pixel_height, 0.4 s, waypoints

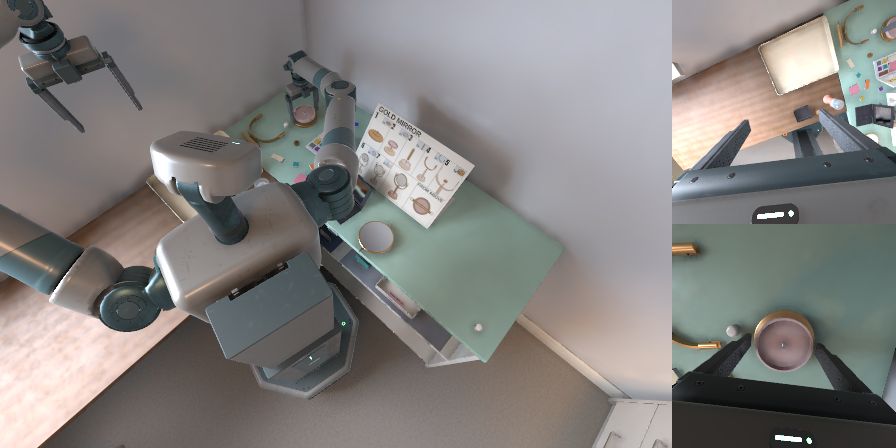R -146 1074 1119, 0 100 0, 82 0 58, 119. L -554 565 582, 0 100 0, 84 0 54, 128. Base. Camera 1110, 0 89 45, 100 0 0

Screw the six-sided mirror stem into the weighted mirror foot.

R301108065500500500505 L108114545500500500500 B500500500
